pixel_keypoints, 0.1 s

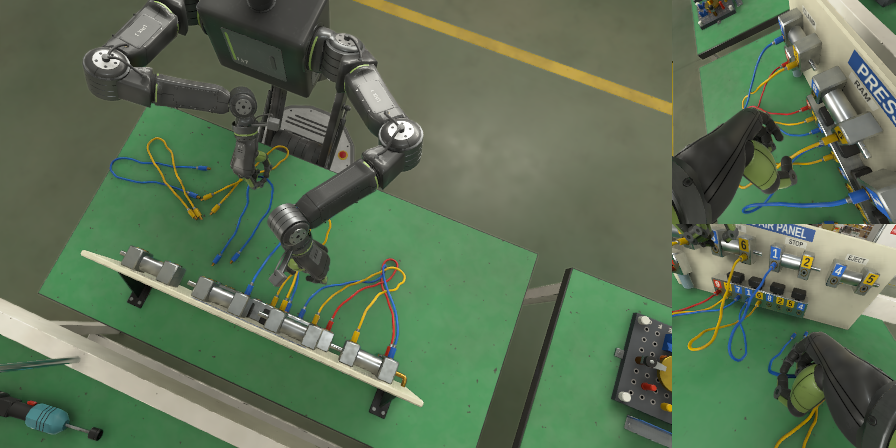R -192 -119 1181, 37 41 83, -48 85 -21, 0, tips 18 36 107, 19 51 109, 7 45 62, -10 43 56, -22 42 51. L -87 122 1025, -43 34 84, -87 -40 -28, 15, tips 17 -26 106, 17 -68 107, 6 -44 74, -10 -40 66, -22 -39 60. Base. Camera 2110, 0 -24 -97

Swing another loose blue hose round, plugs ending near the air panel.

R414395530440423529434435528t501513492i503486489m500500500r500500500l500500500 L482555500455570499470580501t500500500i500500501m500500499r500500500l500500500 B500500500
